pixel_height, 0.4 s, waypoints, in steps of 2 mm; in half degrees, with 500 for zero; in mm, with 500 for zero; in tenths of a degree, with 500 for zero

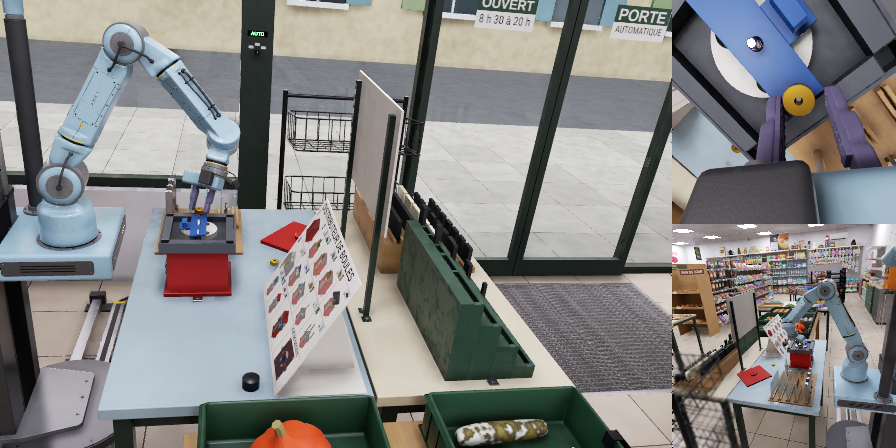R -288 637 1418, -16 88 -45, -94 0 34, 32. Base. Camera 1625, 4 42 91, 100 -9 0

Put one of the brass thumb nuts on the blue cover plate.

R205203501501500499500 B500500500
